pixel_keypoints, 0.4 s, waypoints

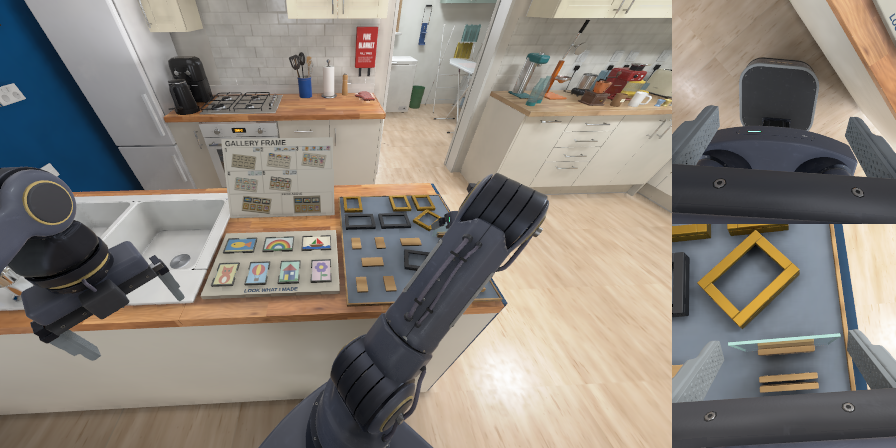R 401 8 848, -2 22 98, 100 -2 3, 108. L -309 148 378, 0 74 67, 64 -51 57, 110. Base. Head -50 42. Camera 645, 0 -74 -67

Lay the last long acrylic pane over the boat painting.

R631491505598504505627503504 L248570499 B500500501 E500500
